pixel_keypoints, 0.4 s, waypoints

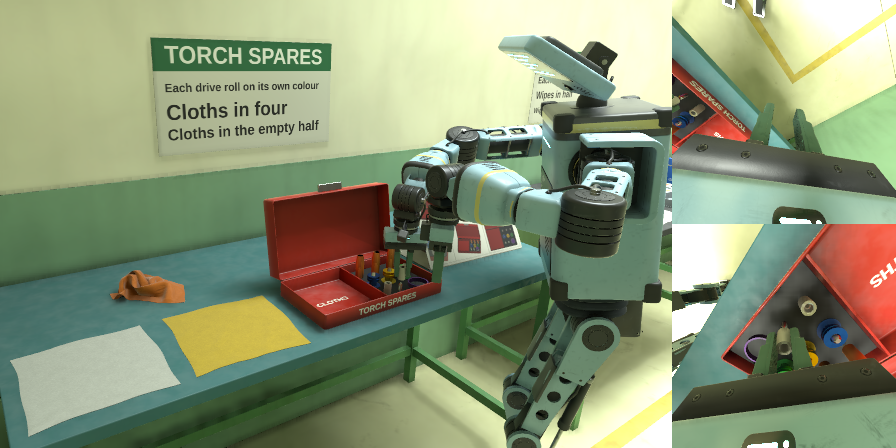R 180 130 1457, -4 95 32, -100 -4 -2, 19. L 221 108 1166, -5 95 32, -22 30 -93, 28. Base. Camera 665, 4 -95 -32

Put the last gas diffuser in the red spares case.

R568509501571571500560570500 L606495500 B500500500
